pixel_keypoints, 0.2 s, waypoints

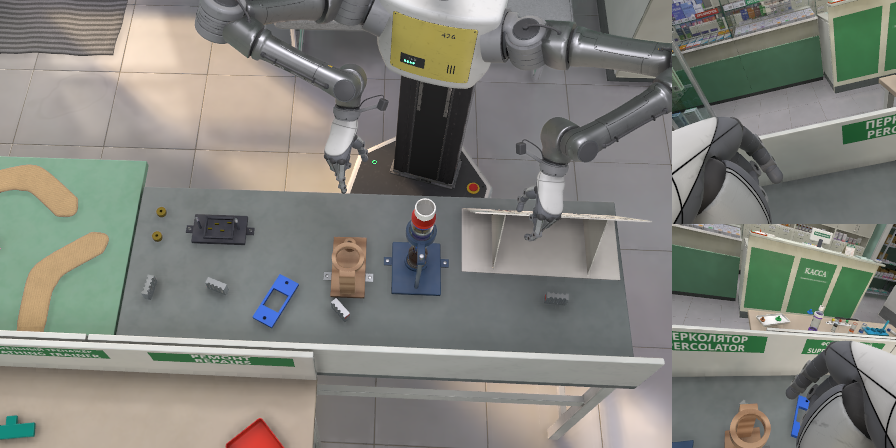R 46 -126 1911, 30 59 75, -55 75 -37, 61, tips 10 -2 134, 16 103 135, 7 47 80, -11 43 71. L 449 -3 1855, -32 48 82, -18 -88 45, 38, tips 13 -13 128, 16 -89 129, 7 -47 80, -11 -43 71. Base. Camera 2812, -2 -45 -89

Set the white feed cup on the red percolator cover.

done
